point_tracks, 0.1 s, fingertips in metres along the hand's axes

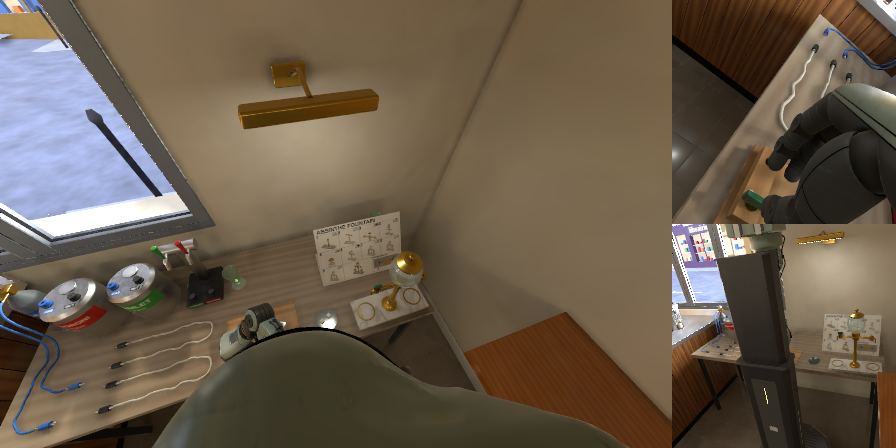R -344 479 831, 0 65 76, -95 24 -20, 24, tips 19 35 148, 31 77 150, 8 78 150, -13 48 80. Base. Head -18 50. Camera 1042, 0 -64 -77
0: (230.8, 344.6, 0.740)
1: (248.5, 350.0, 0.836)
2: (236.3, 354.2, 0.827)
3 thumb: (0.019, 0.035, 0.148)
4 index: (0.031, 0.077, 0.150)
5 middle: (0.008, 0.078, 0.150)
6 ring: (-0.013, 0.048, 0.080)
base: (0.000, 0.000, 0.000)
head: (-0.316, 0.872)

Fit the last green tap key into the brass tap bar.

0: (231.9, 344.7, 0.745)
1: (249.0, 350.1, 0.841)
2: (237.4, 354.1, 0.832)
3 thumb: (0.019, 0.036, 0.148)
4 index: (0.031, 0.076, 0.150)
5 middle: (0.008, 0.076, 0.150)
head: (-0.317, 0.874)
